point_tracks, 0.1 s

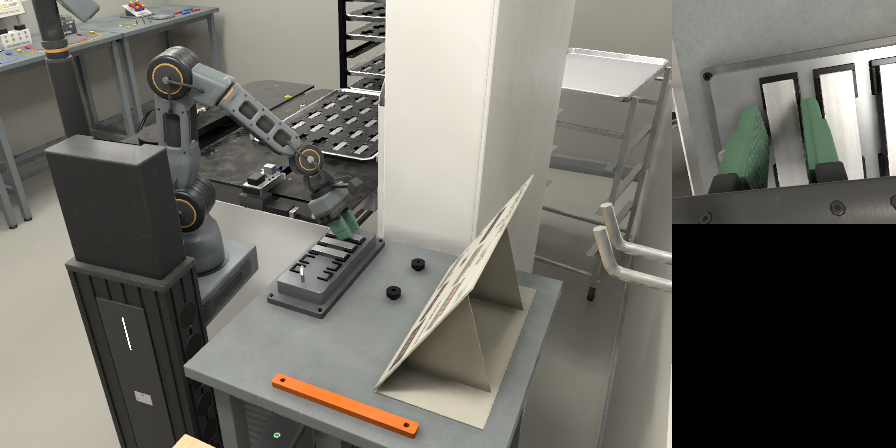R 26 15 1379, 50 84 19, -46 45 -77, 27. Base. Camera 1660, -3 -87 -49
0: (320.3, 185.2, 1.356)
1: (350.7, 224.8, 1.397)
2: (341.8, 234.0, 1.361)
base: (0.000, 0.000, 0.000)

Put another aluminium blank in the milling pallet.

0: (320.2, 183.6, 1.354)
1: (351.5, 222.5, 1.399)
2: (340.9, 233.4, 1.356)
base: (0.000, 0.000, 0.001)
